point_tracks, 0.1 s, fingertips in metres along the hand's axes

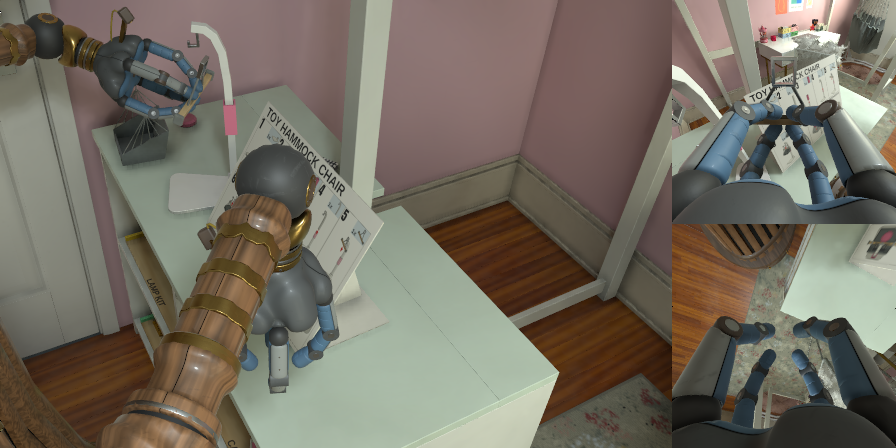R -78 171 942, -6 76 65, 99 -4 13, 43, tips 0 -31 178, 31 0 179, 0 31 179, -31 0 179. L -272 -240 1370, 93 37 8, 10 -4 -99, 16, tips 0 18 178, 17 1 178, -1 -18 178, -18 -1 178. Base. Camera 1038, 5 -76 -65
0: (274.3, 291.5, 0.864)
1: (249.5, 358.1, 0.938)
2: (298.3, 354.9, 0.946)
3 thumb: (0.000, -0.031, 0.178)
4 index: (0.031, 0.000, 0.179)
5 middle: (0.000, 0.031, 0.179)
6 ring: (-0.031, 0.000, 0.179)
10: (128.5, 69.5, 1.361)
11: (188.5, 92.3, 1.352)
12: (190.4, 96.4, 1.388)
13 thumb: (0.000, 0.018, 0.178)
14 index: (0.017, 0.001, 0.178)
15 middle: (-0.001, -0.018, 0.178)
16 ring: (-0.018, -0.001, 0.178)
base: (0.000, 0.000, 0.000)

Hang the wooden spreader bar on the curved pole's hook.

0: (274.4, 291.5, 0.864)
1: (249.6, 358.1, 0.938)
2: (298.3, 354.9, 0.946)
10: (112.9, 73.7, 1.396)
11: (174.8, 86.4, 1.395)
12: (176.1, 89.2, 1.416)
13 thumb: (-0.001, 0.009, 0.173)
14 index: (0.006, -0.007, 0.172)
15 middle: (0.007, -0.007, 0.171)
16 ring: (-0.006, 0.008, 0.171)
